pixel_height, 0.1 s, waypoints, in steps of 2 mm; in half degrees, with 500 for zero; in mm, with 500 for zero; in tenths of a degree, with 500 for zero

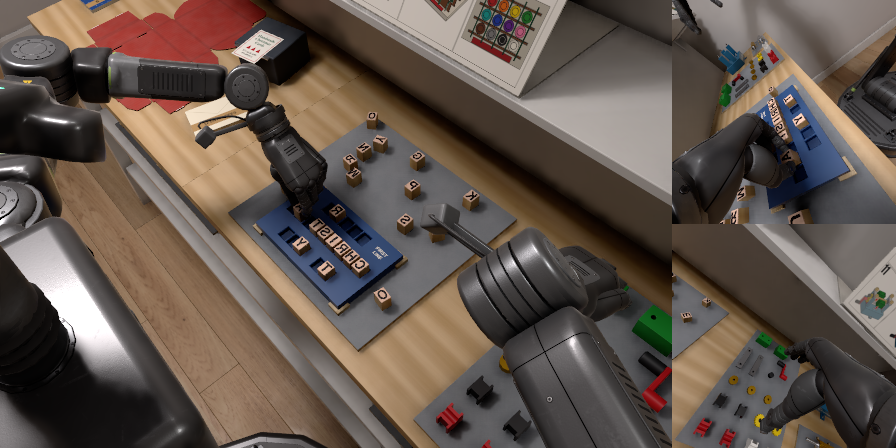R 166 580 301, 0 100 0, 78 0 63, 96, tips 15 -12 123, 21 106 124, 4 106 125, -13 107 122, -28 104 102. L -146 778 639, 0 100 -1, -65 1 76, 5, tips 15 -32 124, 16 -60 125, 7 -45 63, -10 -42 57, -22 -41 52. Base. Camera 1612, -9 79 61, 99 11 0

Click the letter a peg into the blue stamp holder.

R548316516 L300205417500500500495t504468485i506531484m500500501r500501500l500500501 B500500500
